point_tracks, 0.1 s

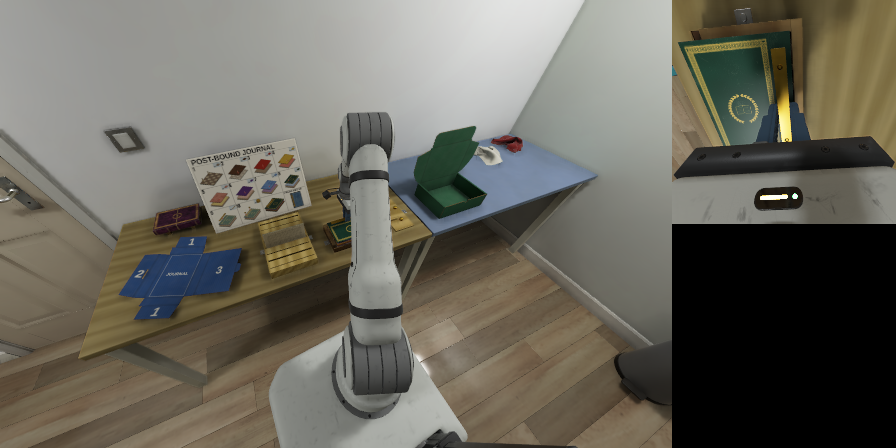R 45 -30 969, 0 69 73, -38 -67 64, 14. Base. Camera 758, 0 -69 -73
0: (346.6, 194.4, 0.882)
1: (347.1, 218.6, 0.958)
2: (343.9, 213.5, 0.980)
base: (0.000, 0.000, 0.000)

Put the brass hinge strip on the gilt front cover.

0: (346.5, 195.2, 0.885)
1: (346.9, 219.1, 0.962)
2: (344.0, 214.4, 0.982)
